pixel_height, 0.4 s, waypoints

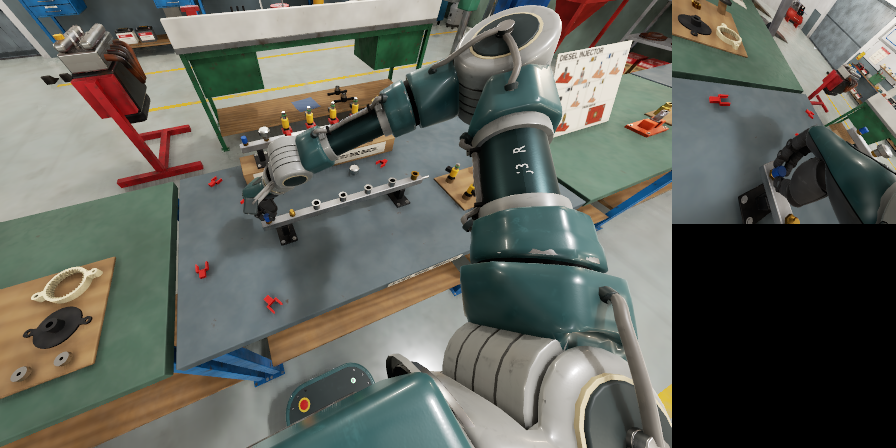R -180 456 363, 1 100 0, -89 1 45, 6, tips 13 34 124, 24 56 125, 6 53 125, -10 43 56, -22 42 51. Base. Camera 552, 0 80 59, 100 0 0

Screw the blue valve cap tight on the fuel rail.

R266216095501589500494t506516495i498490497m500494497r500500500l500500500 B499499500
